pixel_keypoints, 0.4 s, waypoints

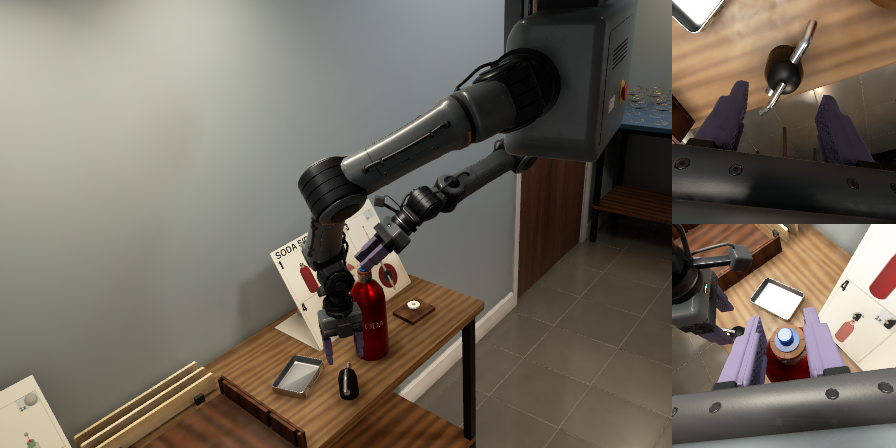R 69 93 1438, -72 69 8, -27 -39 88, 36. L 20 308 1366, 11 90 43, 96 -21 19, 63. Base. Camera 1768, -11 -90 -43

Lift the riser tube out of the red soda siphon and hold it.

R561505500528556511525551489 L502629501522686500492698501 B500500500
